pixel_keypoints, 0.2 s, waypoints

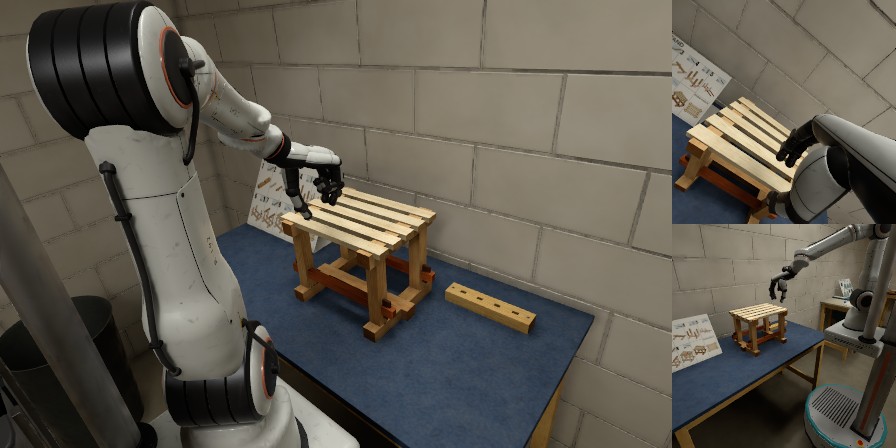R -43 -46 969, 19 81 55, 67 -52 53, 51, tips 21 30 176, 33 102 178, 9 103 178, -14 57 94, -30 56 84. Base. Camera 804, -10 -87 -47

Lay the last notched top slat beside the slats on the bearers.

R465399470467481470488458472t500500500m500500500r500500500l501499501 B500500500
